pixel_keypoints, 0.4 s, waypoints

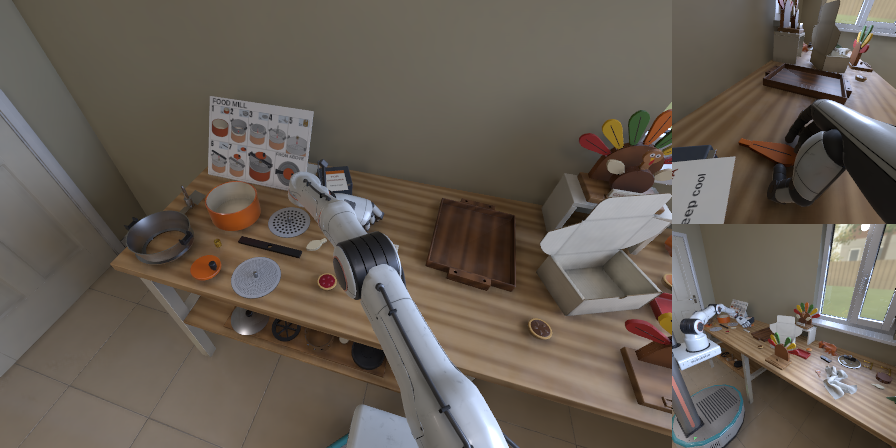R 89 -25 1098, 19 27 94, 95 19 -25, 29, tips 24 32 155, 23 103 158, 9 62 105, -14 57 94, -30 55 85. Base. Camera 1599, 0 -69 -72

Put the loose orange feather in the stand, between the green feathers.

R520471498519486497529489499t500504500i501495498m499500500l500500500 B500500500
